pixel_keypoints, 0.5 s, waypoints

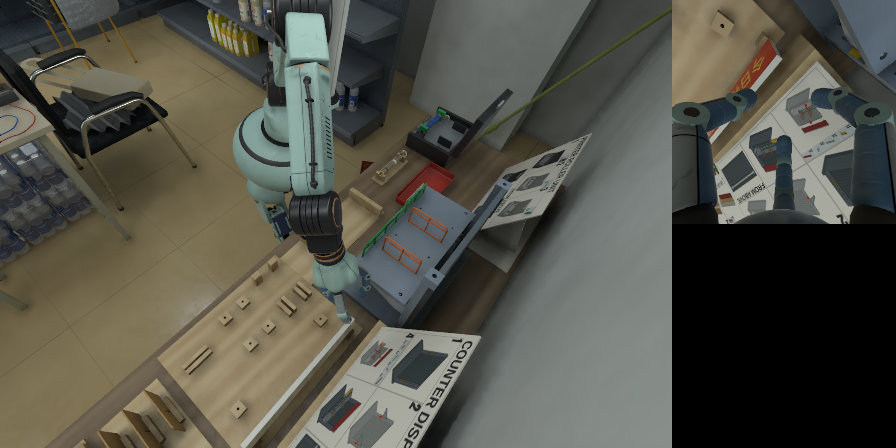R 23 168 726, 22 74 64, 84 19 -51, 60, tips 0 -38 147, 33 19 147, -33 19 147. Base. Camera 898, 5 -57 -82

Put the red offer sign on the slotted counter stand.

R460692449454700474479736487t500500500i500500500m500500500
